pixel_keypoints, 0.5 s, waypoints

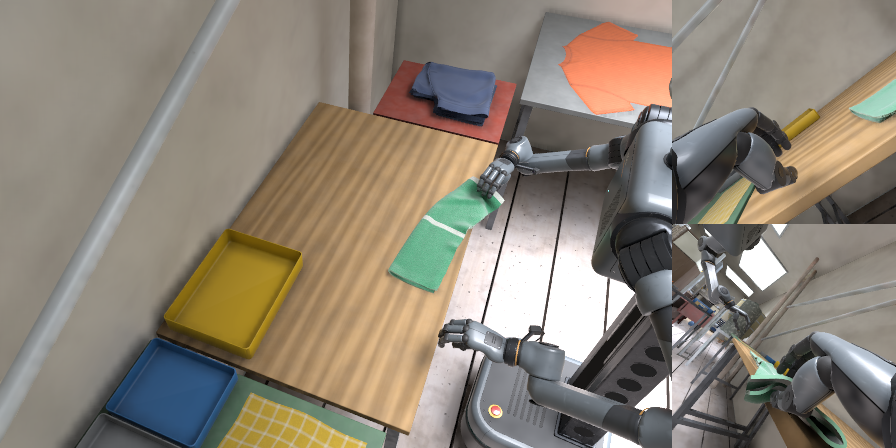R 491 -95 1687, -50 86 8, -40 -15 -90, 26, tips 17 25 123, 25 68 125, 6 68 124, -14 68 121. L 283 281 1285, -59 32 74, 70 66 28, 25, tips 17 -26 123, 25 -68 124, 6 -68 124, -14 -67 121. Base. Camera 1234, 0 -66 -75

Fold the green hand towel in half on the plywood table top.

R672409502651459499650451493t500500500i500501500m500500500r500500500 L653658500621679501607660499t500500500i500500500m500500500r500500500 B500500500
